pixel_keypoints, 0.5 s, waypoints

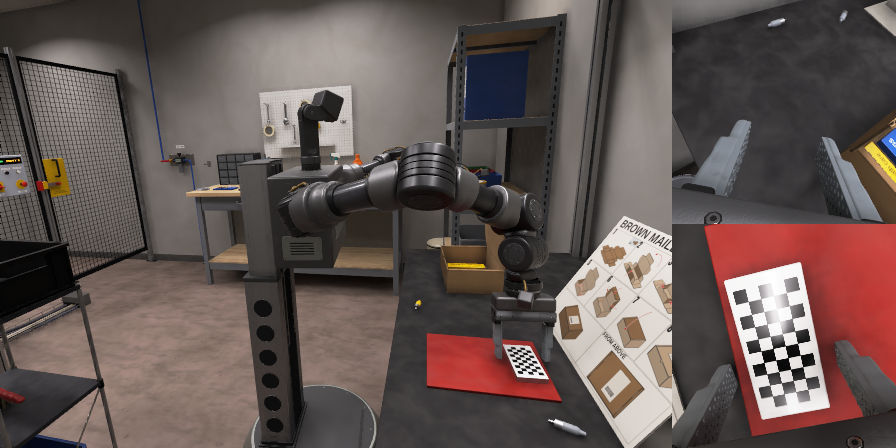R 382 265 747, 2 100 6, -98 1 19, 79. L 576 -37 1343, 46 76 -47, -83 18 -53, 53. Base. Camera 476, -5 -97 -24

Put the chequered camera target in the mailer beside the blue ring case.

R684606499700693504668690494 L633449500 B500500500
